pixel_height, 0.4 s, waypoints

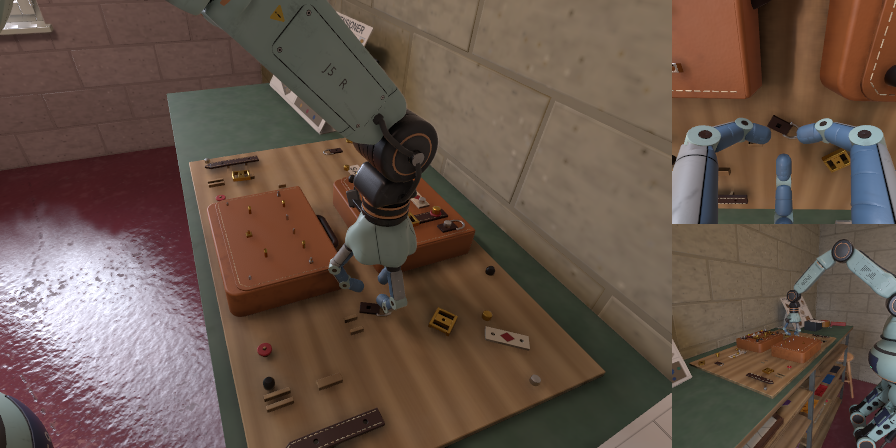R 71 453 401, 0 100 0, 99 0 -13, 32, tips 0 -24 132, 21 12 133, -21 12 132. Base. Camera 503, 2 63 78, 100 -3 0

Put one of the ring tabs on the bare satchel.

R367310009500501500501t500500501i501500500m500500500
